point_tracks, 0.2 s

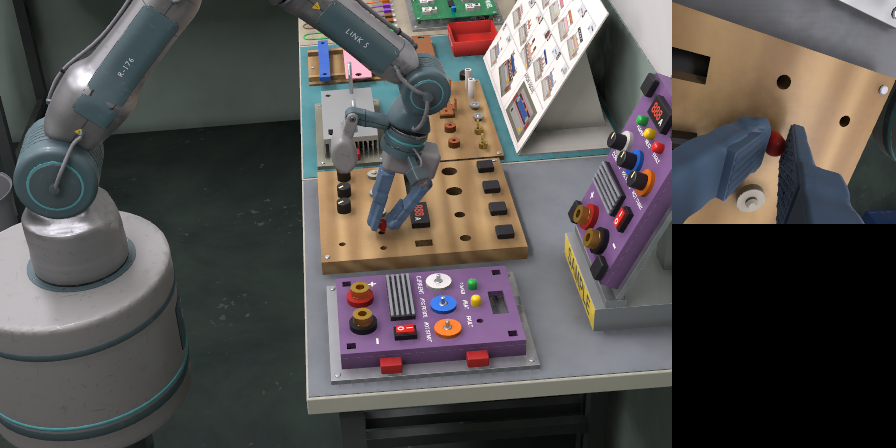R 69 -5 1803, -25 82 51, -97 -19 -17, 12. Base. Camera 1827, -7 -84 -54
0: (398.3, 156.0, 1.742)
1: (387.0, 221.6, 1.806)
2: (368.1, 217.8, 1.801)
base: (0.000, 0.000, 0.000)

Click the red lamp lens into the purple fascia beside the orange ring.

0: (410.5, 156.7, 1.702)
1: (396.8, 223.3, 1.766)
2: (380.6, 220.1, 1.761)
